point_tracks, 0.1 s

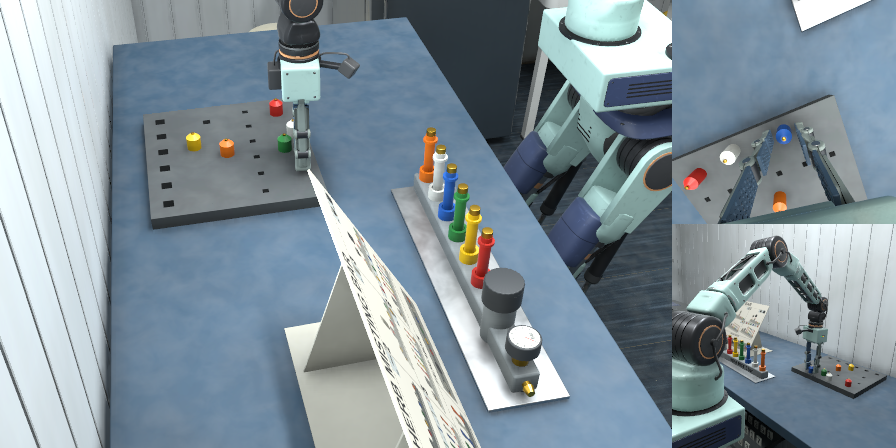R -58 -126 1417, 0 78 62, 8 62 -78, 40. Base. Camera 834, -1 -78 -62
0: (299.2, 87.9, 1.343)
1: (300.2, 140.3, 1.441)
2: (302.0, 159.5, 1.394)
base: (0.000, 0.000, 0.000)

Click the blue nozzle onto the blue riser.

0: (299.3, 89.1, 1.344)
1: (300.2, 141.5, 1.442)
2: (302.0, 160.7, 1.396)
